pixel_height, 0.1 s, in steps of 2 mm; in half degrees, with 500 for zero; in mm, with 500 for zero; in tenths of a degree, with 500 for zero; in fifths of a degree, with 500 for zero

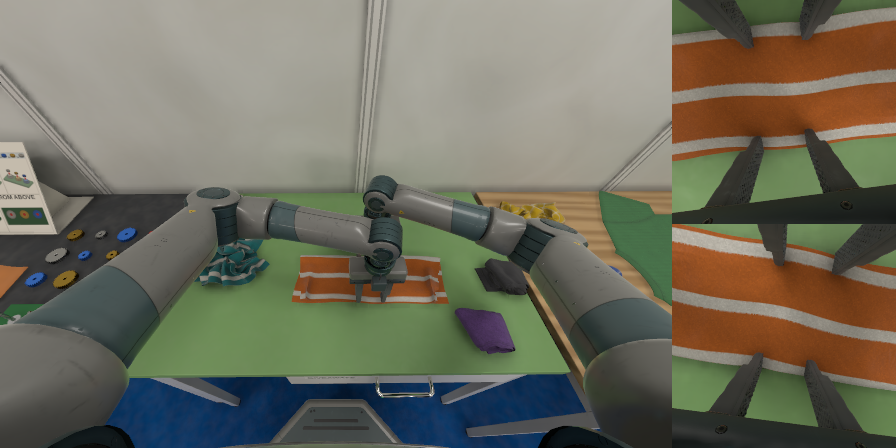R 105 649 442, 0 100 0, -100 0 -1, 56. L 96 649 308, 0 100 1, 100 0 1, 57. Base. Head 0 48. Camera 1466, 0 75 67, 100 0 0

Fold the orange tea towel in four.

R369256407 L370296408 B500500500
